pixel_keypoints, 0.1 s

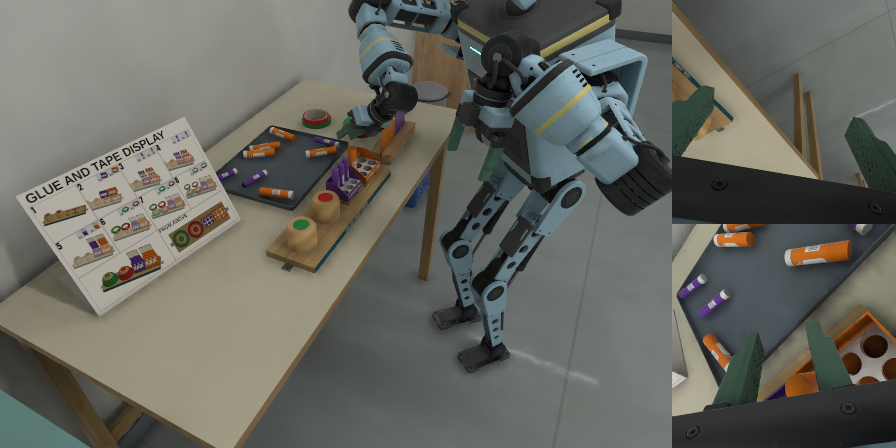R 31 -251 1379, -61 32 72, 75 -7 66, 36. L 262 -128 969, -16 80 57, 32 59 -74, 110. Base. Camera 833, -3 -77 -64

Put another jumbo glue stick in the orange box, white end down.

R533333509499362511514367508 L651316500 B500500500
